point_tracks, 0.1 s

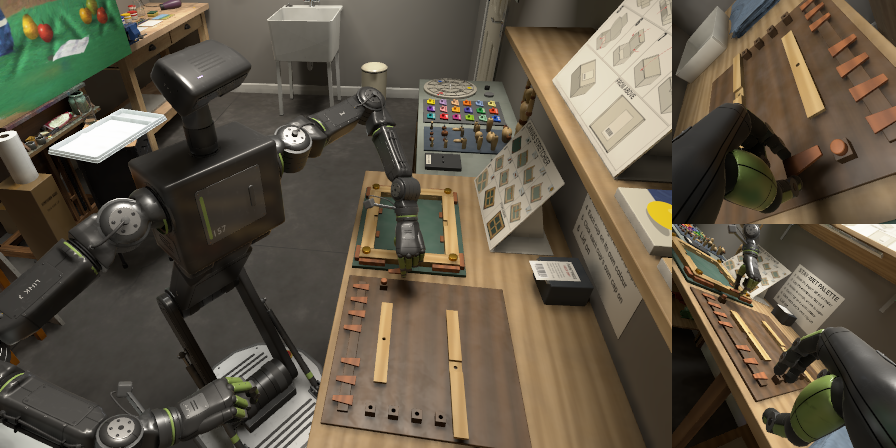R -182 346 825, 43 49 76, 69 -72 7, 36, tips 15 22 124, 24 72 125, 6 72 125, -10 40 66, -22 39 59. L 188 126 1217, 8 80 59, 2 -60 80, 8, tips 15 -31 125, 15 -65 126, 6 -44 69, -10 -41 61, -22 -40 55. Base. Camera 926, -3 -79 -61
0: (196.3, 393.2, 0.734)
1: (228.6, 416.4, 0.823)
2: (249.3, 394.3, 0.827)
3: (0.015, 0.022, 0.124)
4: (0.024, 0.072, 0.125)
5: (0.006, 0.072, 0.125)
6: (-0.010, 0.040, 0.066)
7: (-0.022, 0.039, 0.059)
10: (402.6, 234.4, 1.145)
11: (401.4, 264.6, 1.228)
12: (402.5, 271.5, 1.205)
13: (0.015, -0.031, 0.125)
14: (0.015, -0.065, 0.126)
15: (0.006, -0.044, 0.069)
16: (-0.010, -0.041, 0.061)
17: (-0.022, -0.040, 0.055)
base: (0.000, 0.000, 0.000)

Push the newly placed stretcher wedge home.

0: (196.2, 393.0, 0.734)
1: (228.6, 416.1, 0.823)
2: (249.2, 394.1, 0.827)
4: (0.024, 0.073, 0.125)
5: (0.006, 0.073, 0.125)
7: (-0.021, 0.039, 0.059)
10: (397.9, 220.7, 1.194)
11: (397.8, 251.4, 1.274)
12: (398.7, 255.9, 1.258)
13: (0.016, -0.037, 0.123)
14: (0.016, -0.060, 0.124)
17: (-0.021, -0.040, 0.055)
